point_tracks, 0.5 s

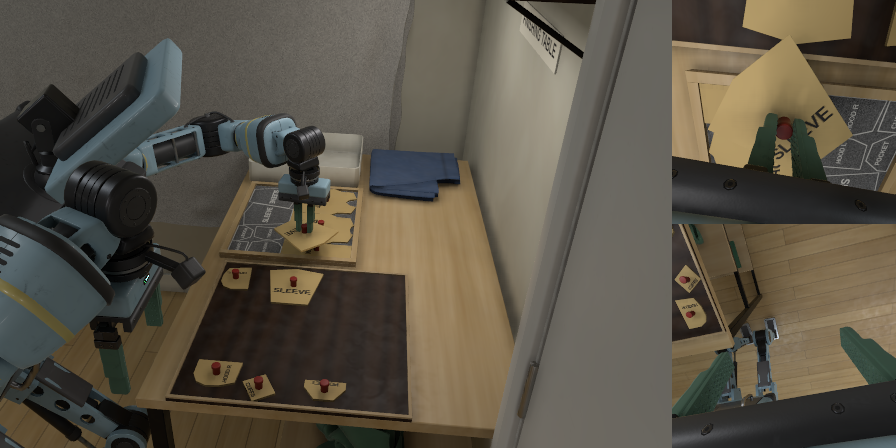R -244 153 742, -3 86 50, -7 50 -86, 110. L -74 5 1424, -2 86 50, -98 -13 18, 16. Base. Camera 809, 3 -86 -50
0: (122.8, 266.5, 0.681)
1: (154.3, 313.7, 0.798)
2: (117.2, 385.9, 0.686)
10: (303.5, 179.6, 1.364)
11: (296.4, 224.3, 1.427)
12: (311.0, 226.2, 1.421)
base: (0.000, 0.000, 0.000)

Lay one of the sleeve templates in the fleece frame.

0: (122.7, 266.4, 0.681)
1: (154.1, 313.7, 0.798)
2: (117.0, 385.8, 0.686)
10: (287.0, 154.4, 1.482)
11: (283.5, 197.5, 1.542)
12: (291.5, 197.3, 1.544)
